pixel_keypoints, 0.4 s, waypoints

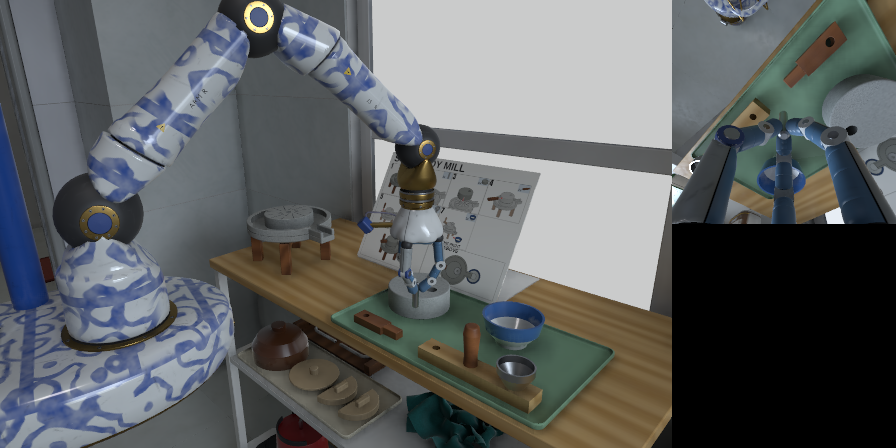R 145 110 912, 4 95 31, 55 -28 79, 6, tips 0 -11 146, 9 6 146, -10 6 146. Base. Camera 521, -4 -95 -32

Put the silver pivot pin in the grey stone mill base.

R579494501575591503580584498t500513493i483490489m517490489 B508594499
